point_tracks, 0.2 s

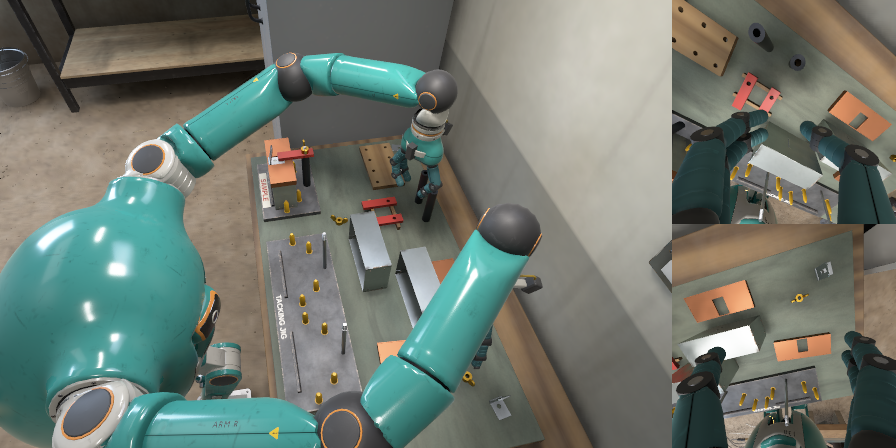R 208 154 718, -1 61 79, -1 79 -61, 126, tips 0 -75 146, 12 74 147, -12 74 147. L 165 -84 932, -3 61 79, 66 61 -45, 35, tips 0 26 145, 12 -25 146, -12 -25 146. Base. Camera 854, 1 -61 -79
0: (481.4, 279.0, 0.623)
1: (454.2, 277.8, 0.763)
2: (469.1, 359.6, 0.673)
3: (0.000, -0.075, 0.146)
4: (0.012, 0.074, 0.147)
5: (-0.012, 0.074, 0.147)
10: (422.6, 141.3, 0.838)
11: (421.5, 191.2, 0.920)
12: (402.8, 176.7, 0.945)
13: (0.000, 0.026, 0.145)
14: (0.012, -0.025, 0.146)
15: (-0.012, -0.025, 0.146)
base: (0.000, 0.000, 0.000)

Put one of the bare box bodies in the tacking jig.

0: (465.3, 254.1, 0.662)
1: (438.8, 256.7, 0.801)
2: (458.2, 331.6, 0.713)
10: (430.5, 129.7, 0.876)
11: (430.2, 178.3, 0.959)
12: (410.4, 166.0, 0.982)
13: (0.000, 0.027, 0.145)
